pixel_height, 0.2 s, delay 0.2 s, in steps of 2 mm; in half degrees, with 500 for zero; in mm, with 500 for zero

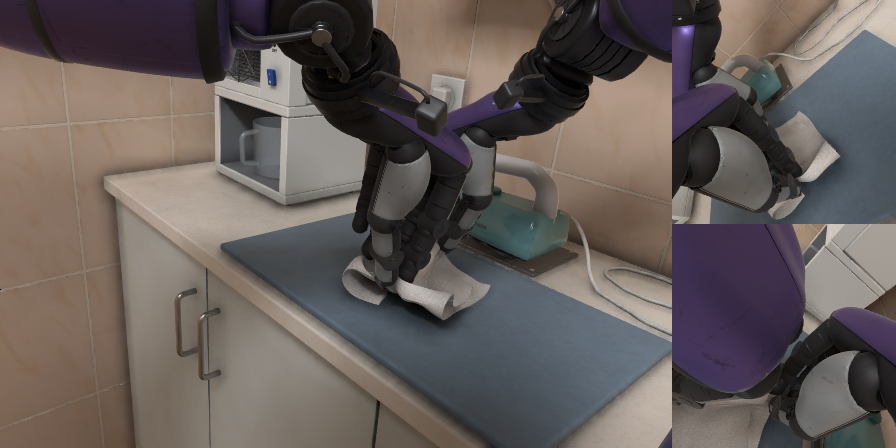R 179 305 746, 2 100 4, -56 -2 82, 0, tips 27 78 214, 37 102 218, 7 91 217, -22 96 213, -48 99 191. L 93 291 613, -7 99 12, -72 3 -69, 0, tips 25 -70 218, 36 -92 220, 7 -88 219, -22 -88 212, -48 -91 192. Camera 1204, 3 37 93, 100 -7 0

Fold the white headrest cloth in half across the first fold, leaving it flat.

R443234451500500500500t502513496i499488497m501497499r500499500l500499500 L393260458499500498500t504472489i499517494m501507496r500500500l500500500
